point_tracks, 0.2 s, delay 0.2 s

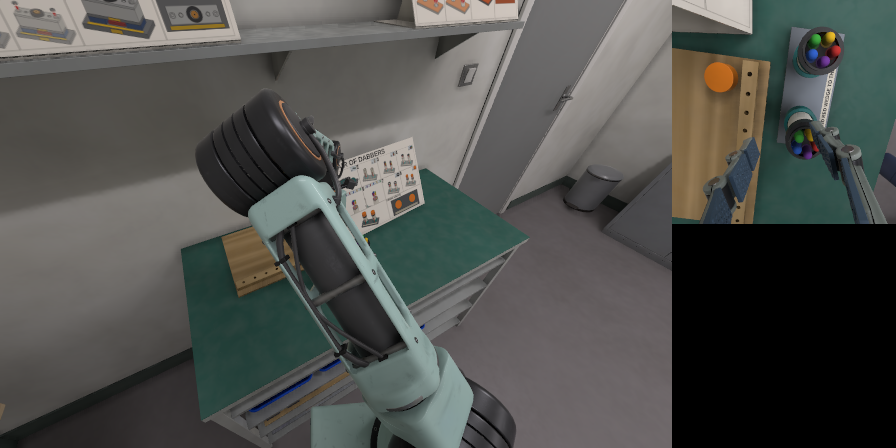R -27 41 773, 0 71 70, 78 44 -45, 66. Base. Camera 735, 0 -72 -69
0: (325.1, 206.6, 0.689)
1: (315.8, 229.9, 0.793)
2: (337.2, 242.9, 0.754)
base: (0.000, 0.000, 0.000)

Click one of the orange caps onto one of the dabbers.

0: (323.2, 201.8, 0.784)
1: (312.5, 224.9, 0.880)
2: (336.2, 229.9, 0.865)
